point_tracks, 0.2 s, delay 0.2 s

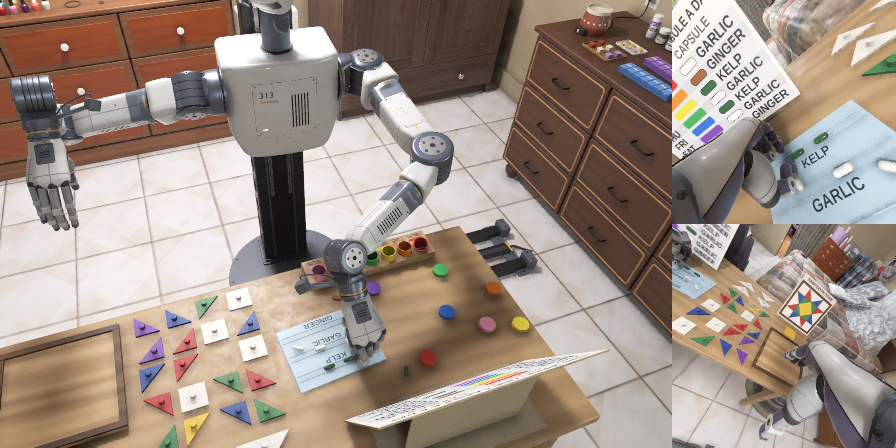R -540 -42 1088, -1 71 71, 27 68 -68, 96, tips 15 -12 123, 21 106 124, 4 106 125, -13 107 122, -28 104 102. L 44 276 1143, -1 71 71, -40 -65 65, 7, tips 17 -31 106, 18 -63 108, 6 -43 74, -10 -40 66, -21 -39 60. Base. Camera 1025, 1 -71 -71
0: (50.5, 156.1, 1.003)
1: (73.9, 184.6, 1.127)
2: (70.1, 221.8, 1.048)
3: (0.015, -0.012, 0.123)
4: (0.021, 0.106, 0.124)
5: (0.004, 0.106, 0.125)
6: (-0.013, 0.107, 0.122)
7: (-0.028, 0.104, 0.102)
10: (357.5, 318.7, 1.058)
11: (352.6, 345.9, 1.152)
12: (357.9, 356.1, 1.134)
13: (0.017, -0.031, 0.106)
14: (0.018, -0.063, 0.108)
15: (0.006, -0.043, 0.074)
16: (-0.010, -0.040, 0.066)
17: (-0.021, -0.039, 0.060)
base: (0.000, 0.000, 0.000)

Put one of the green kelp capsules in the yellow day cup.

10: (352.6, 329.4, 1.066)
11: (348.6, 357.1, 1.157)
12: (352.7, 364.5, 1.144)
13: (0.019, -0.043, 0.101)
14: (0.020, -0.051, 0.103)
15: (0.006, -0.043, 0.071)
16: (-0.010, -0.040, 0.064)
17: (-0.021, -0.039, 0.057)
